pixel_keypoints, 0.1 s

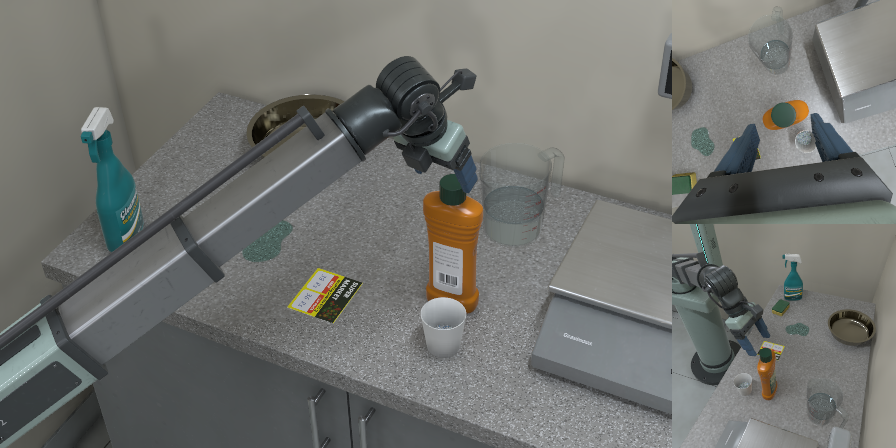R 160 -77 1646, 30 46 84, 80 36 -48, 72. Camera 2189, -6 -75 -65

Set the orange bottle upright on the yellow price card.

R588356500581405500634437500
